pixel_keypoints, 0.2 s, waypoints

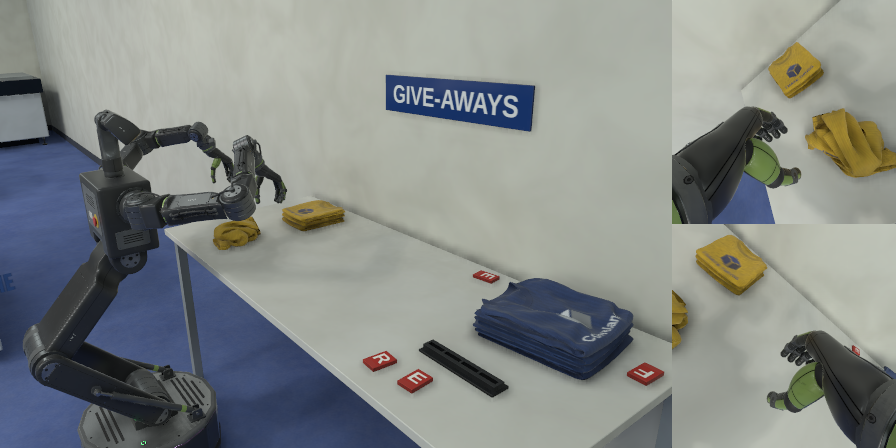R -247 -88 1988, -8 96 27, 81 -10 57, 60, tips 15 10 124, 21 85 125, 4 84 125, -12 84 122, -27 87 109. L -472 -184 2297, -8 96 25, -82 8 -57, 59, tips 15 -10 124, 21 -84 126, 4 -84 125, -13 -84 121, -27 -87 109. Base. Camera 828, -3 -94 -34

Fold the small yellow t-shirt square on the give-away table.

R433413500420463498442461502i500500500m500499500r500499500l500500500 L387390500379433502394432499t500500500i500501500m500500500r500500500l500500500 B500542500
